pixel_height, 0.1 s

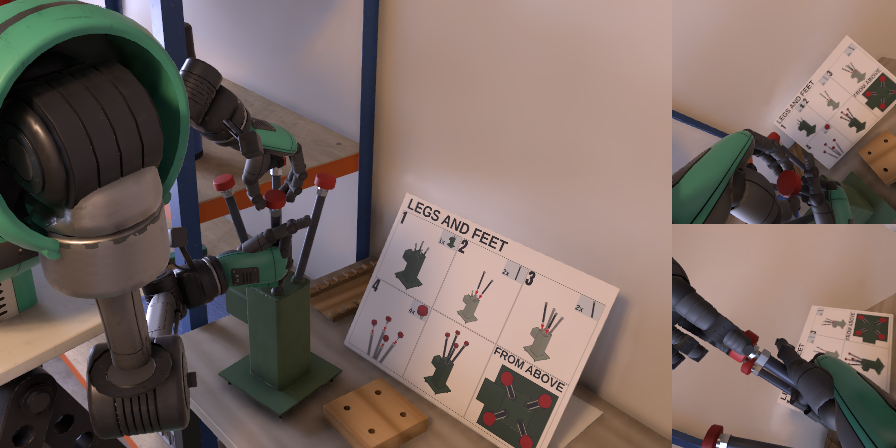R -68 577 1063, 35 -23 91, 94 9 -33, 0, tips 64 97 78, 22 44 57, 5 45 54, -12 44 53, -29 41 61. L -80 502 996, -3 98 20, -80 10 -59, 28, tips 14 -24 124, 24 -68 125, 7 -67 125, -10 -40 66, -21 -39 60. Base. Camera 897, 1 48 88, 100 -1 0

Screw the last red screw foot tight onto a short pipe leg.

R283220318497501501500t501498502i500502499m500501499r500501498l500500499 L272195395499529506472t503475492i499511496m499512495r500500497l500500497 B500500500
